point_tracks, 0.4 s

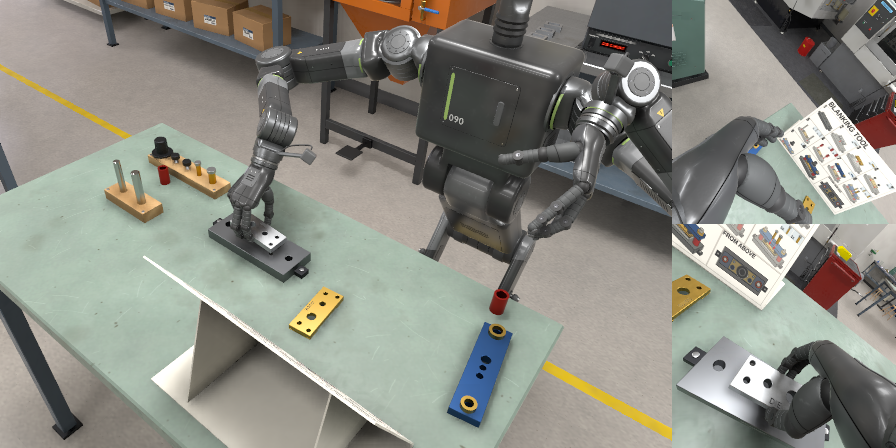R -172 9 1172, 2 79 61, -61 50 -62, 44, tips 16 17 124, 24 76 125, 6 76 125, -10 43 56, -22 42 51. L 271 -46 782, -90 35 24, -23 -88 43, 96, tips 15 12 123, 21 -106 124, 4 -106 125, -13 -107 122, -28 -104 102. Base. Camera 816, 5 -77 -63
0: (250.2, 181.0, 1.098)
1: (266.4, 219.7, 1.192)
2: (246.1, 234.4, 1.152)
3: (0.016, 0.017, 0.124)
4: (0.024, 0.076, 0.125)
5: (0.006, 0.076, 0.125)
6: (-0.010, 0.043, 0.056)
7: (-0.022, 0.042, 0.051)
10: (604.3, 159.9, 0.753)
11: (505.6, 158.7, 0.807)
12: (535.6, 226.2, 0.758)
13: (0.015, 0.012, 0.123)
14: (0.021, -0.106, 0.124)
15: (0.004, -0.106, 0.125)
16: (-0.013, -0.107, 0.122)
17: (-0.028, -0.104, 0.102)
base: (0.000, 0.000, 0.000)

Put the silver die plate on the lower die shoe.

0: (249.6, 183.0, 1.102)
1: (263.5, 223.3, 1.191)
2: (248.1, 234.4, 1.160)
3: (0.018, 0.054, 0.112)
4: (0.021, 0.057, 0.120)
5: (0.005, 0.059, 0.120)
6: (-0.010, 0.044, 0.056)
7: (-0.021, 0.041, 0.052)
10: (604.6, 160.0, 0.754)
11: (506.0, 158.7, 0.807)
12: (535.9, 226.3, 0.758)
